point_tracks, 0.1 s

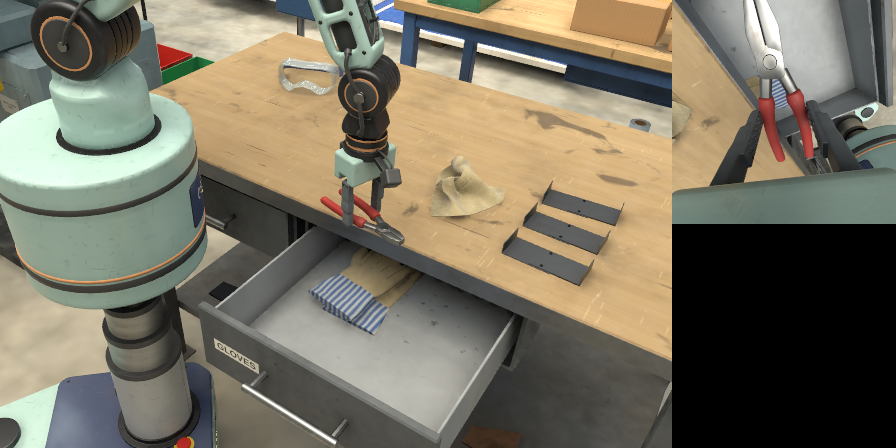R 42 -13 1028, -2 80 60, -78 36 -52, 50. Camera 875, 2 -80 -60
0: (364.6, 151.9, 0.956)
1: (376.5, 207.7, 1.046)
2: (344.5, 222.7, 1.010)

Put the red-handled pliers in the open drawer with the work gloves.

0: (363.2, 175.4, 0.910)
1: (371.1, 231.3, 1.001)
2: (346.9, 248.6, 0.964)
